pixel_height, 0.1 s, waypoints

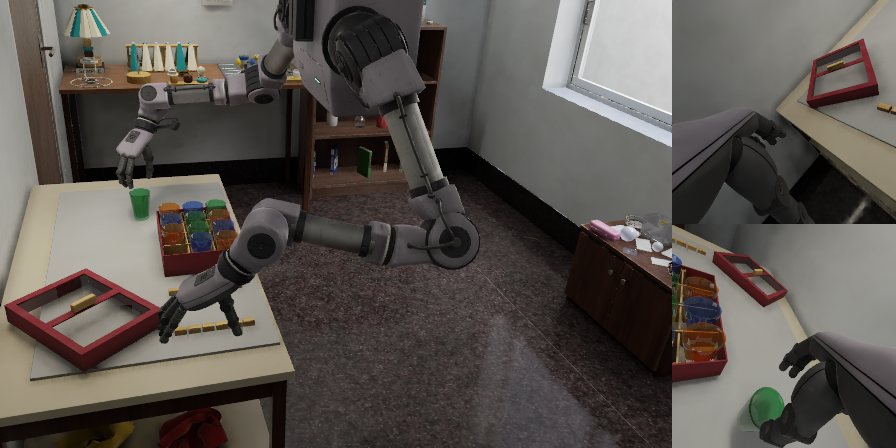R -521 726 1661, 1 100 -1, -46 0 -89, 67, tips 15 6 125, 24 88 125, 5 88 125, -11 40 66, -27 37 60. L -192 669 896, 0 100 0, 100 0 2, 96, tips 15 12 123, 26 -105 124, 5 -106 125, -16 -106 122, -40 -102 103. Base. Camera 862, 3 45 89, 100 -6 0

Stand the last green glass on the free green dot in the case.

R137183118501500500501t500500500i500500500m500500500r500500500l500500499 L202328193500499500500 B500500500
